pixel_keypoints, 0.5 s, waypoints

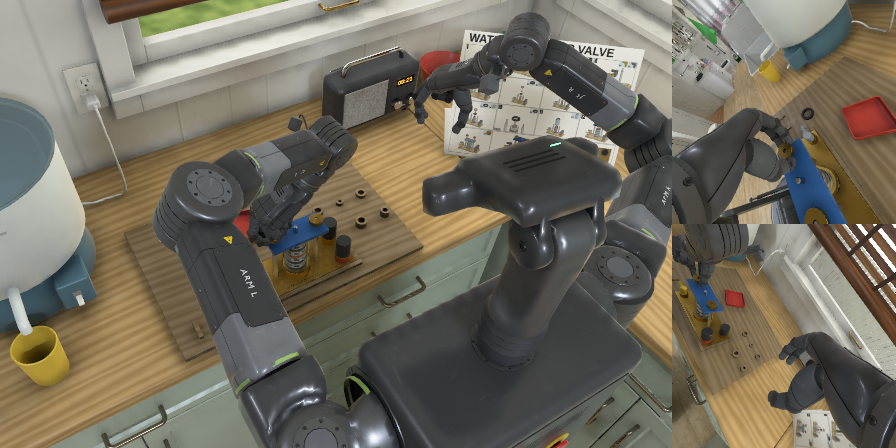R 196 -194 1098, -4 65 76, -88 -38 29, 52, tips 15 13 124, 24 80 125, 6 81 125, -10 40 66, -22 39 60. L -117 17 1091, -4 66 75, 88 -33 34, 19, tips 15 -30 124, 24 -62 125, 6 -65 125, -10 -43 56, -22 -42 51. Base. Camera 994, 5 -65 -75

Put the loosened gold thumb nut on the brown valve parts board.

R614264499t500500500i500499500m500500500r500500500l500500500 L436445499442507500434519499t500478492i498510497m500511496r500500500l500500500 B500500500
